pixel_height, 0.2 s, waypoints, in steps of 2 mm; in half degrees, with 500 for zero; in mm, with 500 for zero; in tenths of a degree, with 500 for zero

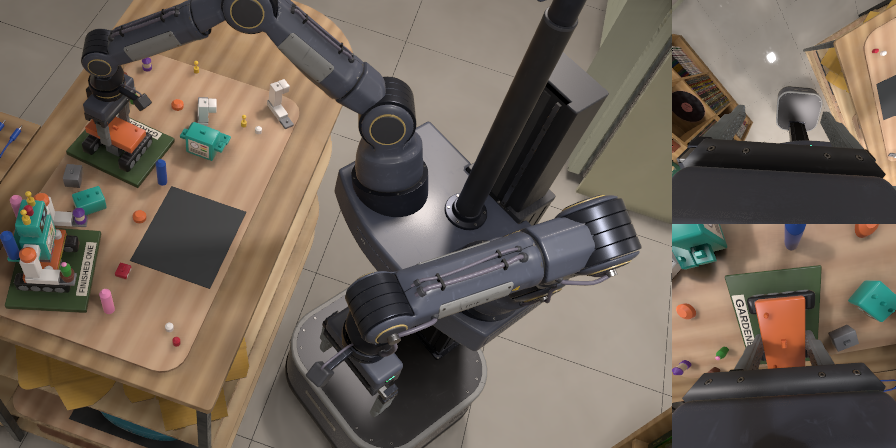R -298 1302 1047, 0 100 0, -43 0 -91, 58. L 163 1046 420, 0 100 0, -61 0 79, 110. Base. Camera 2237, 11 83 54, 99 -13 0

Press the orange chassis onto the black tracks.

R114128467500500500490 L351375595500500500500 B500500500
